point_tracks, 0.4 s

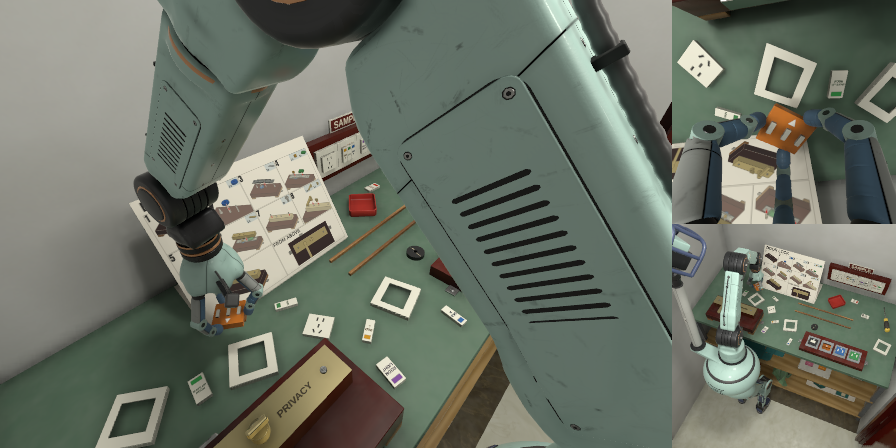R -191 157 542, 5 79 60, -99 12 -7, 50, tips 0 -31 145, 30 16 146, -30 16 146. Base. Camera 547, -6 -80 -60
0: (208.2, 262.3, 0.470)
1: (248.3, 307.5, 0.545)
2: (208.7, 312.9, 0.540)
3: (0.000, -0.031, 0.145)
4: (0.030, 0.016, 0.146)
5: (-0.030, 0.016, 0.146)
base: (0.000, 0.000, 0.000)

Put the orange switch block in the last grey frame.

0: (274.7, 254.4, 0.475)
1: (300.9, 305.9, 0.540)
2: (273.1, 300.2, 0.555)
3: (0.000, -0.023, 0.143)
4: (0.017, 0.010, 0.142)
5: (-0.016, 0.011, 0.142)
